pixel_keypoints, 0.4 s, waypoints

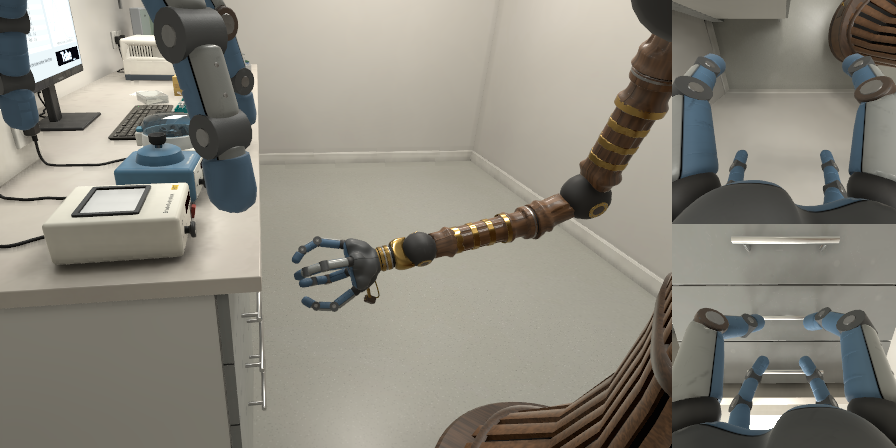R -75 128 1028, -97 24 -6, -2 -30 -95, 80, tips 0 -50 179, 50 0 179, 0 49 179, -49 0 179. L -138 -53 258, -3 89 45, 58 -35 73, 195, tips 0 110 179, 110 0 179, 0 -110 179, -110 0 179. Camera 640, 3 -89 -45

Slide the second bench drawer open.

R502569498454593492450583505t500508500i493500500m500491500r509500500 L213080501
